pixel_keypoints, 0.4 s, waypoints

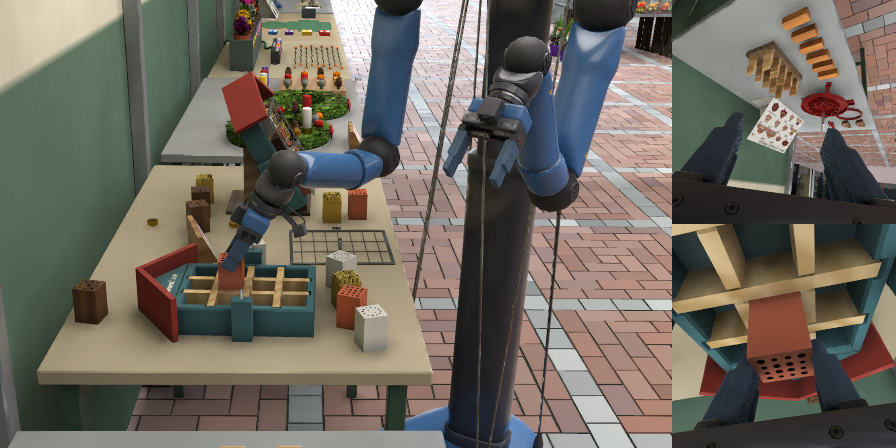R -212 70 1670, -52 79 31, 1 37 -93, 48. L 217 -82 1302, -45 85 -27, 79 24 -56, 72. Base. Camera 797, 2 -93 -36

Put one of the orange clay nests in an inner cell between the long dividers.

R424504508397564505394581510 L664329500661430500610413500 B500500500
